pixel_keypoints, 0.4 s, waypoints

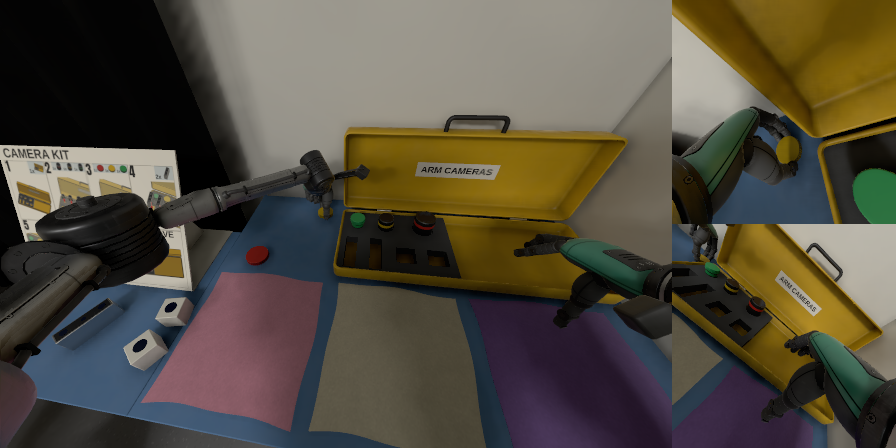R 342 99 373, 1 56 83, -3 -82 56, 96, tips 15 -12 123, 21 106 124, 4 106 125, -13 107 122, -28 104 102. L -31 -42 675, 3 73 69, 13 68 -72, 39, tips 15 -20 124, 24 -73 126, 6 -74 125, -10 -40 62, -21 -39 56. Base. Head 8 30. Camera 1207, -3 -73 -69

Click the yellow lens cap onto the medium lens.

Rt500500500i500500500r500500500 L486423494490482503488469487t501484496i499510498m500509498r500500496l500499497 B500500500 E500500
